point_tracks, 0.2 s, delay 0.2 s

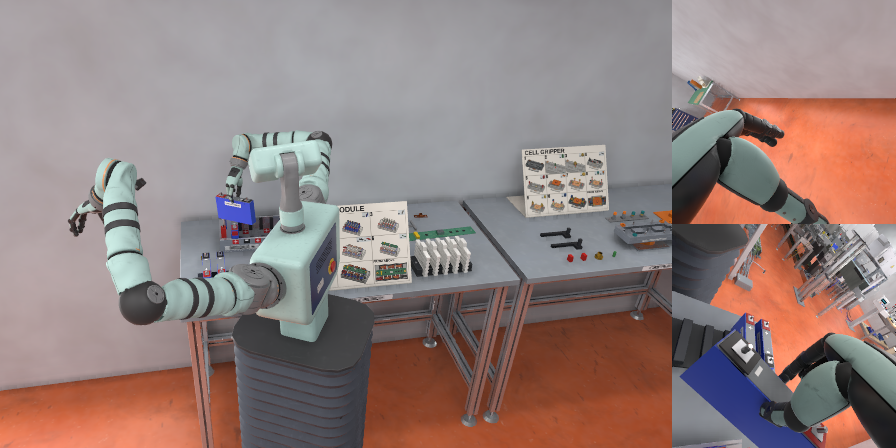R -368 -92 2104, -3 86 51, -43 45 -78, 12, tips 12 22 104, 12 56 105, 6 38 52. L -572 25 1374, -4 85 52, 95 19 -23, 81, tips 13 10 103, 18 -89 104, 3 -90 105. Base. Camera 1287, 4 -85 -52
0: (232.1, 168.0, 2.042)
1: (236.6, 195.9, 2.117)
2: (231.6, 199.6, 2.091)
3: (0.012, 0.022, 0.104)
4: (0.012, 0.056, 0.105)
5: (0.006, 0.038, 0.052)
10: (86.0, 189.1, 1.312)
11: (113.4, 237.7, 1.363)
12: (77.2, 229.4, 1.386)
13: (0.013, 0.010, 0.103)
14: (0.018, -0.089, 0.104)
15: (0.003, -0.090, 0.105)
base: (0.000, 0.000, 0.000)

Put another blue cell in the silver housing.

0: (234.2, 164.2, 2.101)
1: (238.3, 192.5, 2.169)
2: (233.6, 193.9, 2.158)
3: (0.013, 0.042, 0.097)
4: (0.016, 0.036, 0.098)
5: (0.006, 0.038, 0.053)
10: (86.0, 189.3, 1.311)
11: (113.5, 237.9, 1.362)
12: (77.3, 229.7, 1.385)
